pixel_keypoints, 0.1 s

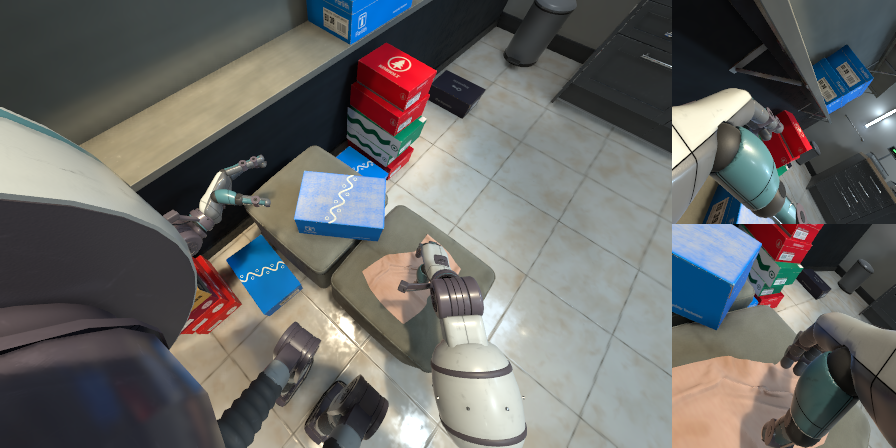R 254 138 751, -1 42 91, 29 -87 41, 76, tips 22 10 153, 30 106 155, 6 106 155. L -203 -117 671, 97 -20 12, 24 87 -44, 119, tips 21 13 152, 30 -130 154, 6 -130 154. Base. Head 37 65. Camera 1208, 0 -42 -91

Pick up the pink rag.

R592552537t500499500m500500500 L380447500
